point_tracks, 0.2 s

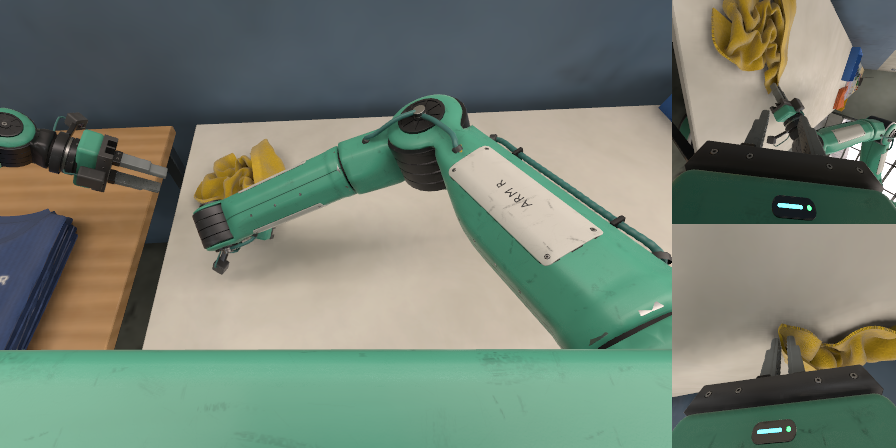R -169 -7 767, 16 -5 99, -96 -22 15, 10. L -345 -86 621, 79 23 57, 61 -43 -67, 43. Base. Head 0 57. Camera 665, 0 -54 -84
0: (240.8, 222.4, 0.648)
1: (269.4, 221.3, 0.764)
2: (257.6, 218.4, 0.769)
10: (77.5, 156.9, 0.553)
11: (159.3, 169.4, 0.600)
12: (151.6, 186.6, 0.642)
base: (0.000, 0.000, 0.000)
head: (-0.002, 1.000)

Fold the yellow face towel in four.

0: (240.7, 222.8, 0.648)
1: (268.4, 221.0, 0.765)
2: (258.5, 218.6, 0.768)
10: (77.4, 156.9, 0.553)
11: (159.2, 169.4, 0.600)
12: (151.5, 186.6, 0.642)
